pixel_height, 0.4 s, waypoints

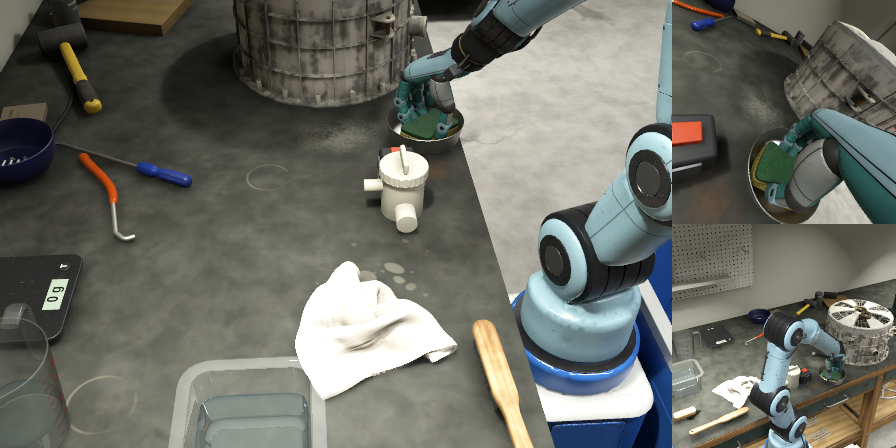R 146 745 1143, 0 100 0, -74 0 67, 48, tips 18 19 148, 25 85 150, 5 86 149, -15 81 145, -33 81 130. Camera 781, -1 65 76, 100 1 0

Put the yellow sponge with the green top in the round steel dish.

R422124034500500500502t499499500i500506500m500506500r500508500l500510501
